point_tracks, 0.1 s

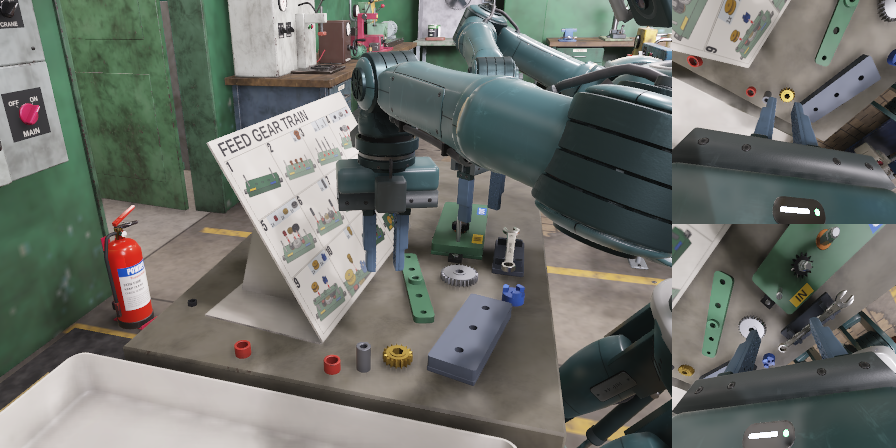R 238 -26 861, 2 92 40, 77 -27 58, 70. L 59 43 629, 2 92 39, 100 -4 4, 22. Base. Camera 1274, -2 -92 -39
0: (485.6, 135.6, 0.814)
1: (461.9, 214.1, 0.835)
2: (495.0, 200.3, 0.887)
10: (385.3, 162.2, 0.583)
11: (401.2, 257.5, 0.630)
12: (366.2, 258.9, 0.629)
base: (0.000, 0.000, 0.000)

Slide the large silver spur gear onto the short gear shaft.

0: (476.9, 154.3, 0.782)
1: (454.5, 236.1, 0.800)
2: (485.2, 219.7, 0.858)
10: (384.9, 162.2, 0.583)
11: (400.8, 257.4, 0.630)
12: (365.9, 258.9, 0.629)
